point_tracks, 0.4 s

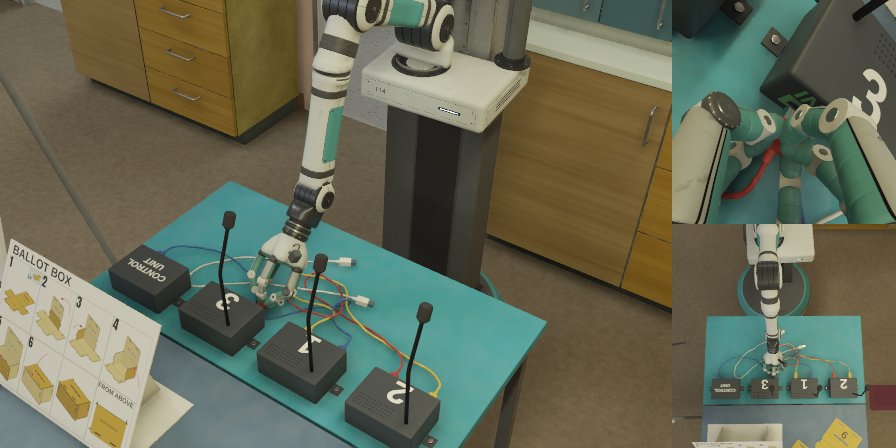R -154 163 1767, -43 90 -1, -69 -32 65, 8, tips 0 -12 140, 7 -3 138, 2 6 137, -5 17 143, -11 -10 142. Base. Camera 2053, -1 -78 -63
0: (287.0, 248.5, 1.769)
1: (267.2, 301.7, 1.758)
2: (258.9, 296.7, 1.777)
3: (0.000, -0.012, 0.140)
4: (0.007, -0.003, 0.138)
5: (0.002, 0.006, 0.137)
6: (-0.005, 0.017, 0.143)
7: (-0.011, -0.010, 0.142)
base: (0.000, 0.000, 0.000)

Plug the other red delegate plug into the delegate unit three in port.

0: (284.4, 250.7, 1.762)
1: (266.7, 305.4, 1.748)
2: (254.3, 297.9, 1.775)
3: (0.000, -0.021, 0.145)
4: (0.019, -0.005, 0.144)
5: (0.009, 0.016, 0.145)
6: (-0.011, 0.015, 0.144)
7: (-0.019, -0.006, 0.145)
